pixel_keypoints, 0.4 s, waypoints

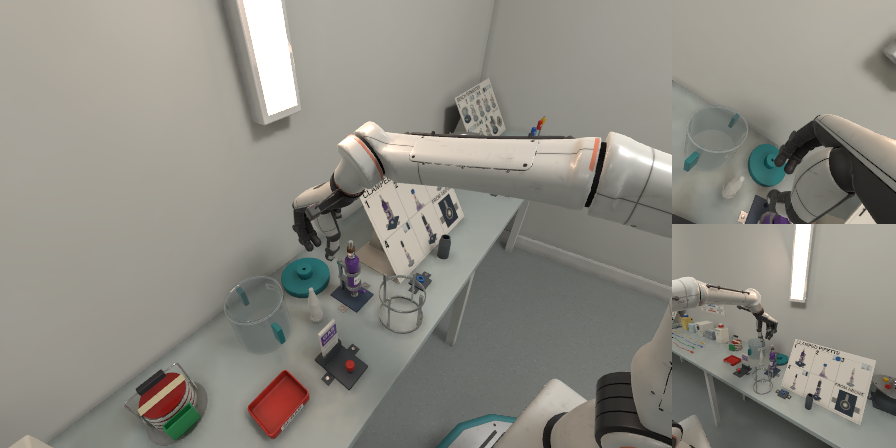R -35 54 703, 8 79 60, -69 -39 61, 37, tips 22 38 177, 34 96 178, 9 96 178, -14 58 93, -31 56 84. Base. Camera 702, -9 -79 -60

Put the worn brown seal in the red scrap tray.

R506445531517515533502504524t500500500i500500500r500499501l500500500
